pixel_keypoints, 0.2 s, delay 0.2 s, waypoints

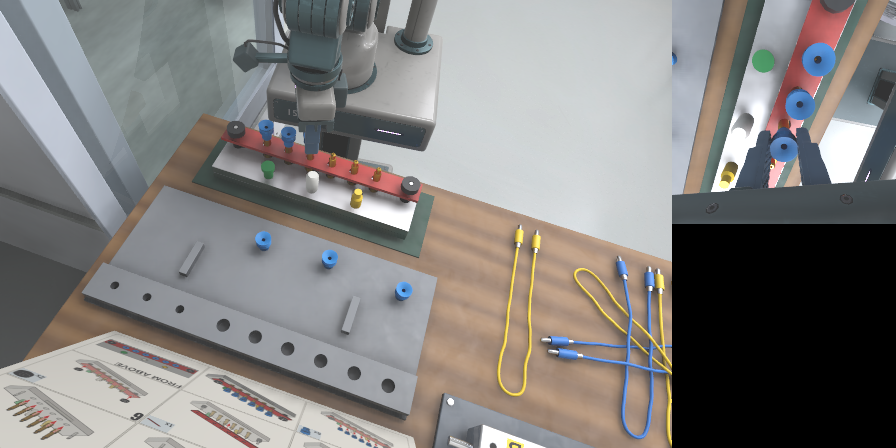R -39 -132 657, -9 52 85, -11 -85 51, 22. Camera 588, 9 -52 -85

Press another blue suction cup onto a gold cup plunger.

R477288518474390520473369509
